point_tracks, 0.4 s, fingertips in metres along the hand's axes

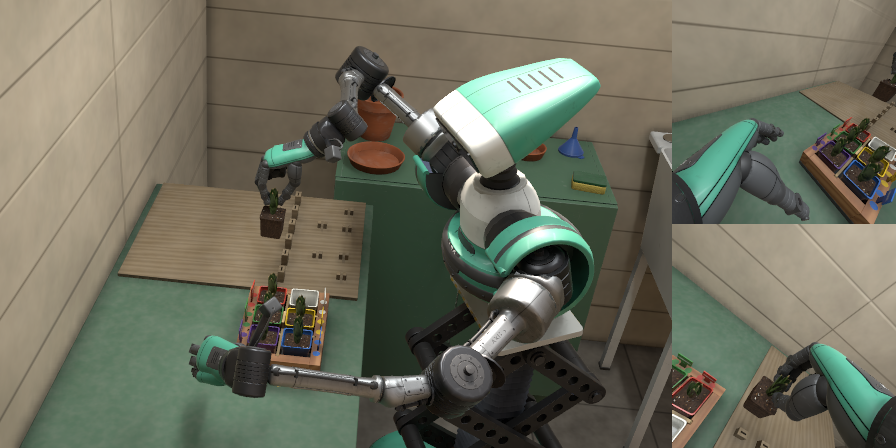R -126 -52 1729, -24 82 52, -97 -21 -10, 7, tips 15 32 124, 24 57 125, 6 53 124, -10 43 56, -22 42 51. L -169 231 1475, 23 30 93, 91 28 -31, 96, tips 15 12 123, 21 -106 124, 4 -106 125, -13 -107 122, -28 -104 102. Base. Camera 1964, 7 -85 -52
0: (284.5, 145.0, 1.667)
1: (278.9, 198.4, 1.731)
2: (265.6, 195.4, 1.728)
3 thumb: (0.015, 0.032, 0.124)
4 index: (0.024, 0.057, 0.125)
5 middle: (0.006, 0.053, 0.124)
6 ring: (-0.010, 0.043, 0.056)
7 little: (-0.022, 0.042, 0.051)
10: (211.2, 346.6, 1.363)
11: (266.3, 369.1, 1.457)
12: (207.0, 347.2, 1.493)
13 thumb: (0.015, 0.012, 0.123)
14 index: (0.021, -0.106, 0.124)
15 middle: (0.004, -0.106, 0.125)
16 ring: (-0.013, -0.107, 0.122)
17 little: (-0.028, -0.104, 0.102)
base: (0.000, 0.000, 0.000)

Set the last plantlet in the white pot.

0: (310.6, 175.2, 1.610)
1: (302.7, 229.2, 1.673)
2: (292.6, 227.2, 1.671)
3 thumb: (0.017, 0.043, 0.121)
4 index: (0.023, 0.051, 0.123)
5 middle: (0.006, 0.049, 0.123)
6 ring: (-0.011, 0.043, 0.056)
10: (211.1, 346.8, 1.363)
11: (266.3, 369.2, 1.457)
12: (207.0, 347.3, 1.493)
